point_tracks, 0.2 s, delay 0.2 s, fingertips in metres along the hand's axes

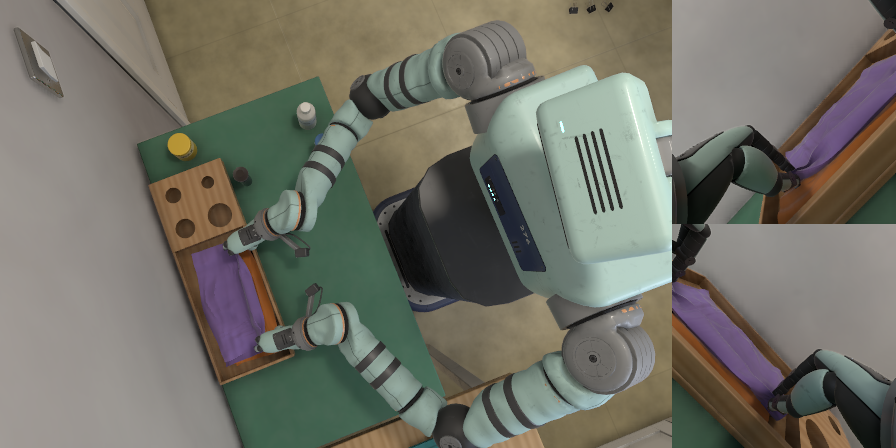R -216 56 1127, -35 24 91, -86 29 -41, 0, tips 12 31 106, 15 43 105, 6 37 54. L -156 247 1109, -41 25 88, 84 -27 47, 0, tips 12 -30 105, 14 -43 106, 5 -38 54. Base. Camera 1165, 0 -11 -99
0: (245.4, 237.3, 1.018)
1: (238.7, 247.6, 1.131)
2: (229.9, 250.5, 1.123)
3 thumb: (0.012, 0.031, 0.106)
4 index: (0.015, 0.043, 0.105)
5 middle: (0.006, 0.037, 0.054)
10: (279.2, 336.4, 1.004)
11: (265.7, 338.1, 1.114)
12: (257.1, 341.6, 1.104)
13 thumb: (0.012, -0.030, 0.105)
14 index: (0.014, -0.043, 0.106)
15 middle: (0.005, -0.038, 0.054)
base: (0.000, 0.000, 0.000)

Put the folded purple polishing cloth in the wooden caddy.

0: (243.1, 237.1, 1.009)
1: (238.8, 246.9, 1.123)
2: (226.1, 251.1, 1.112)
3 thumb: (0.013, 0.025, 0.104)
4 index: (0.012, 0.055, 0.105)
5 middle: (0.005, 0.037, 0.061)
10: (277.2, 337.5, 0.993)
11: (265.9, 338.0, 1.106)
12: (253.5, 343.1, 1.092)
13 thumb: (0.013, -0.025, 0.105)
14 index: (0.013, -0.055, 0.105)
15 middle: (0.005, -0.037, 0.060)
